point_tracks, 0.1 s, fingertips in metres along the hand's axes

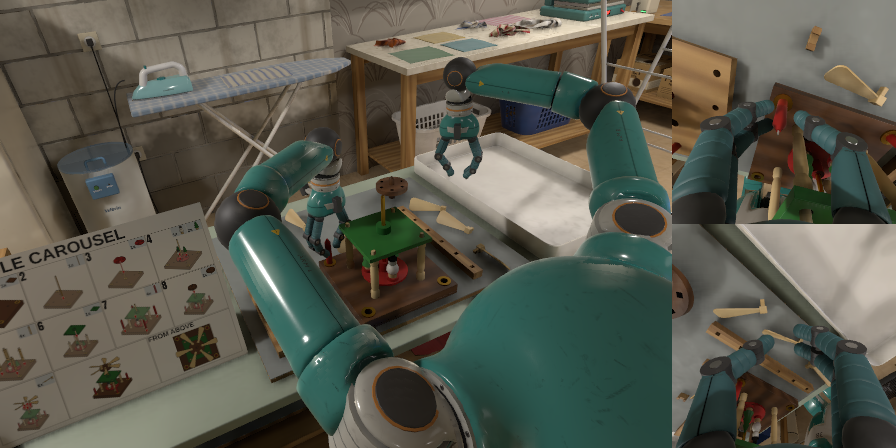R 304 -133 1113, 13 84 52, 94 7 -35, 21, tips 0 -19 145, 12 18 147, -12 19 146. L -15 47 994, 5 85 52, 76 -37 53, 21, tips 0 20 146, 12 -19 147, -12 -19 147. Base. Camera 671, -8 -83 -55
0: (458.2, 123.1, 1.051)
1: (449.3, 169.3, 1.120)
2: (466.3, 169.7, 1.106)
3 thumb: (0.000, -0.019, 0.145)
4 index: (0.012, 0.018, 0.147)
5 middle: (-0.012, 0.019, 0.146)
10: (325.3, 196.6, 0.932)
11: (335.6, 240.8, 1.005)
12: (321.1, 248.1, 0.983)
13 thumb: (0.000, 0.020, 0.146)
14 index: (0.012, -0.019, 0.147)
15 middle: (-0.012, -0.019, 0.147)
base: (0.000, 0.000, 0.000)

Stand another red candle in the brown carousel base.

0: (458.1, 123.1, 1.051)
1: (449.2, 169.3, 1.120)
2: (466.3, 169.8, 1.106)
10: (324.7, 191.2, 0.925)
11: (335.1, 236.0, 0.998)
12: (320.6, 243.4, 0.976)
14 index: (0.012, -0.020, 0.147)
